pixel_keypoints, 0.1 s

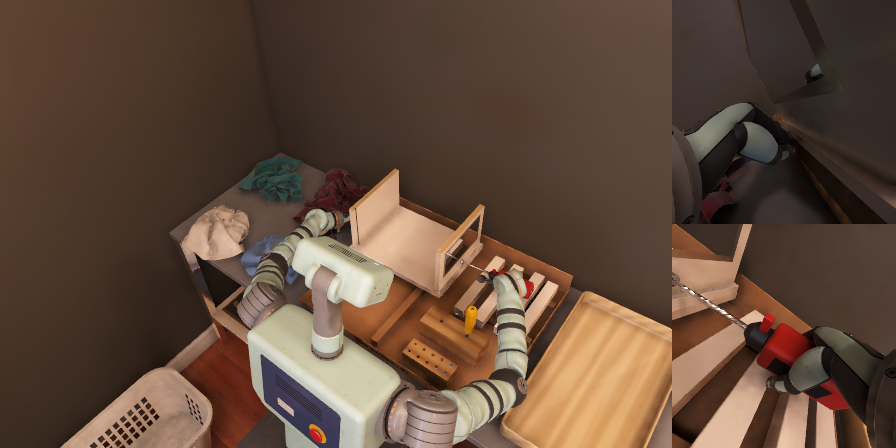R 522 194 1616, 1 54 84, 65 -64 41, 12, tips 12 22 105, 19 52 101, 4 41 97. L 121 1 1885, 71 48 52, -56 83 0, 0, tips 11 -35 103, 19 -41 105, 4 -41 105. Base. Camera 1373, -9 -72 -69

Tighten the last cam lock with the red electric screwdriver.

R678565501666595502669589499t503528493i498479490m501490493 L509474500t500498499i500501500m500500500 B500500500
